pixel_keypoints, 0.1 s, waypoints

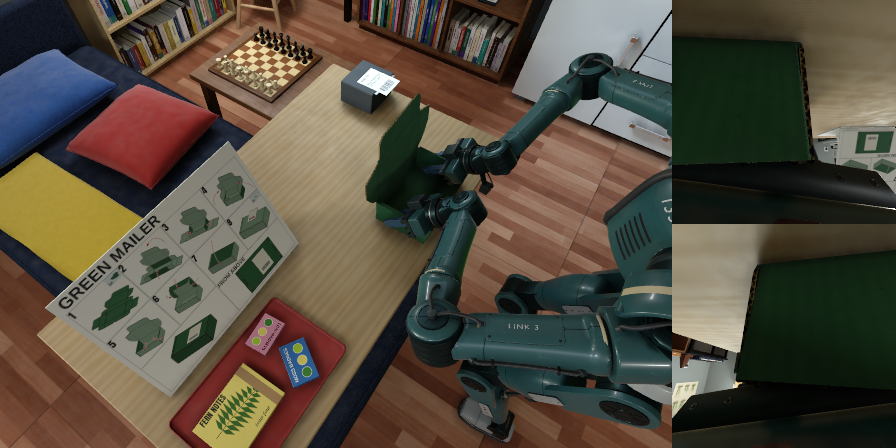R 254 -160 1108, -52 -7 85, -53 81 -26, 32. L 139 -12 1018, -63 9 77, -62 55 -56, 21. Base. Camera 1704, 0 -53 -85

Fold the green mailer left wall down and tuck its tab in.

R636399477604390479594416477 L595489517549502512558489512 B500500500
